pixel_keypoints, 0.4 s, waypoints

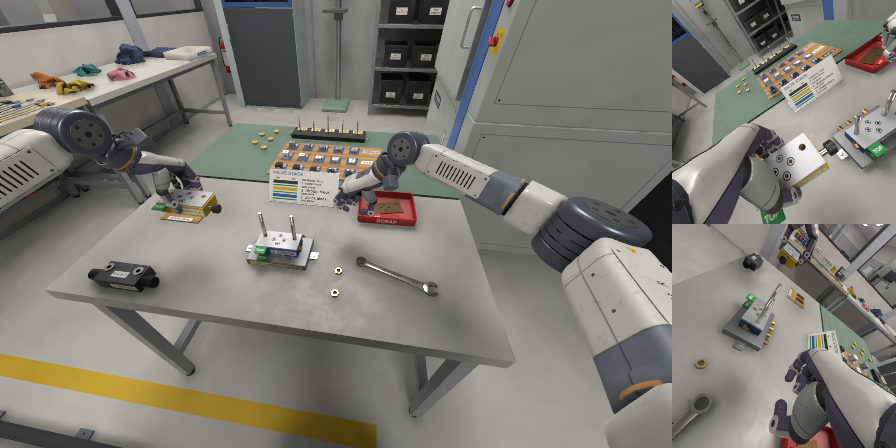R 51 -29 676, 0 73 68, -95 -21 23, 16, tips 17 26 106, 17 69 107, 6 44 74, -10 40 66, -21 39 60. L -352 -55 592, 15 80 59, -23 60 -76, 50, tips 15 -15 124, 21 -81 126, 4 -80 125, -12 -79 121, -28 -77 109. Base. Head -2 43. Camera 533, 0 -73 -68

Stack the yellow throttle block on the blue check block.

R520426499523485501513481498t500500500i500499500m500500500r500500499l500500499 L398390473412475485423456467t501465490i500519497m500512497r500504499l500502500
